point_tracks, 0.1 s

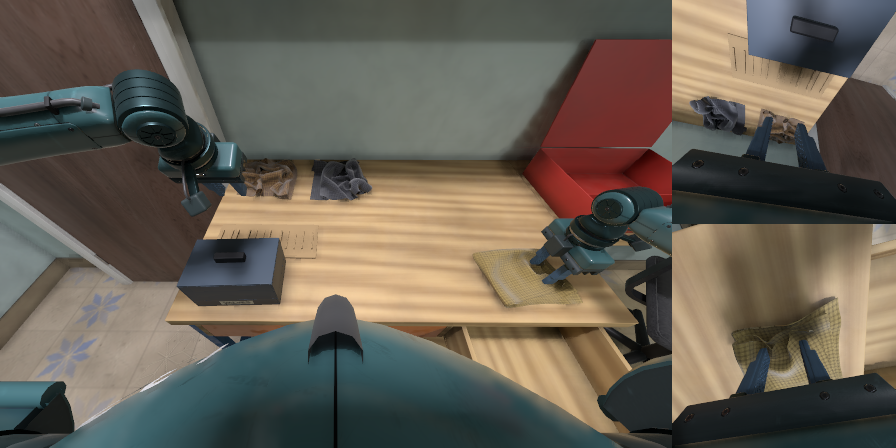R 487 107 559, -1 66 75, 1 75 -66, 42. L -205 -68 464, -1 27 96, -100 1 -1, 32. Base. Head 0 49. Camera 1291, 0 -66 -75
0: (582.8, 237.4, 0.468)
1: (535.0, 257.6, 0.579)
2: (550.5, 280.8, 0.538)
10: (195.8, 154.2, 0.348)
11: (216.6, 188.3, 0.463)
12: (243.4, 188.1, 0.464)
base: (0.000, 0.000, 0.000)
head: (-0.001, 0.851)

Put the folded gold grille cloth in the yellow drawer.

0: (580.4, 239.3, 0.473)
1: (533.5, 258.9, 0.583)
2: (548.7, 282.0, 0.543)
